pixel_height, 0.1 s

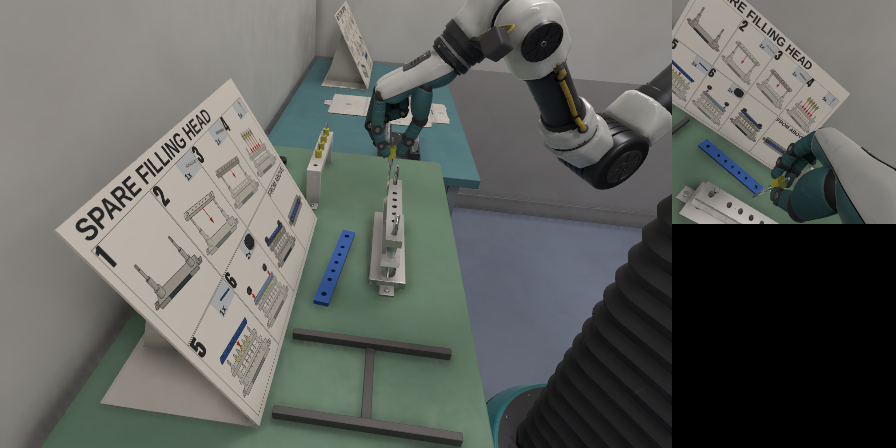R 100 256 553, -1 100 0, -99 -1 13, 5, tips 15 37 124, 24 58 125, 6 57 125, -10 42 56, -22 42 51. Base. Camera 470, 3 59 81, 100 -6 0

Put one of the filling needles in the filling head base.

R402163197500500499495t500511497i498494498m500495498r500499501l500500500 B500500500
